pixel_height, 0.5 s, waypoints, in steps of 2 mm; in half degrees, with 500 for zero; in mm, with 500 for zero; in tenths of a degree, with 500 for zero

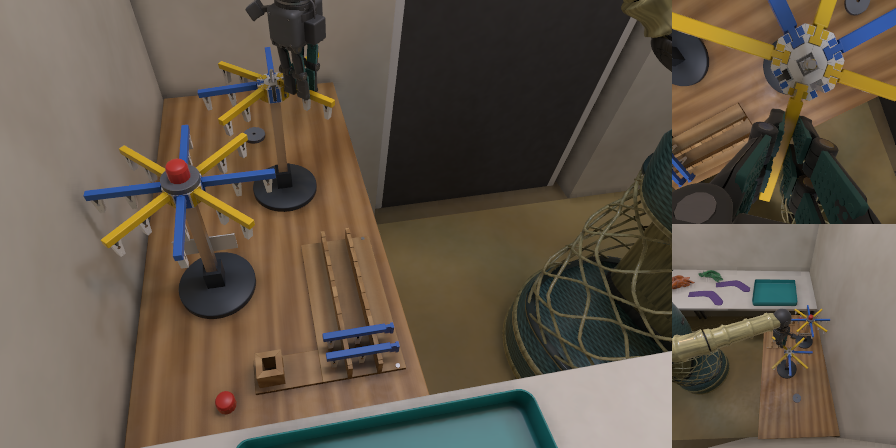R -63 467 731, 1 100 0, 57 0 82, 11. Base. Camera 1497, 0 76 65, 100 0 0

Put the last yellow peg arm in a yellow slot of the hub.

R300088509500500500489 B500500500
